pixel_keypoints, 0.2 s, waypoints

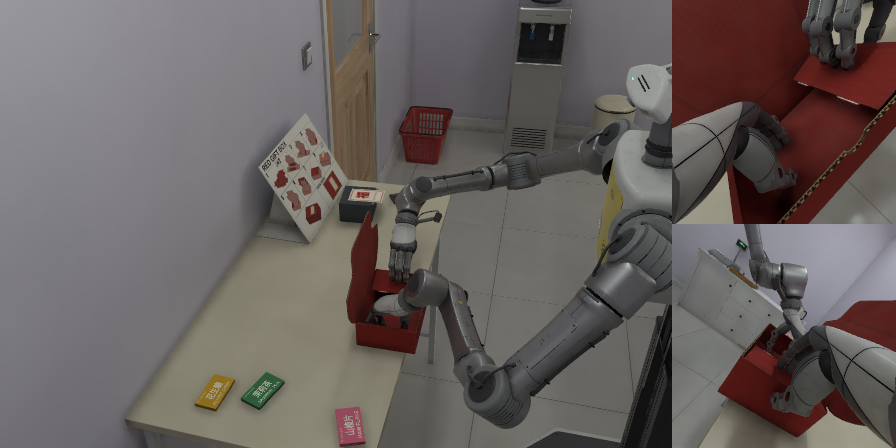R 193 147 1835, -7 98 17, -25 15 -96, 38, tips 14 23 134, 25 78 136, 6 78 135, -12 78 132. L 147 283 1733, 7 82 57, 86 24 -45, 37, tips 14 -23 134, 25 -76 135, 6 -77 134, -11 -80 132. Base. Camera 2064, -5 -83 -55

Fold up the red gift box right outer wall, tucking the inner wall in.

R570515500568574499565580503t500501500i500498500m500500500r500498500 L553613504562668505546659503t500496500i499499500m500500501r500500500 B500500500
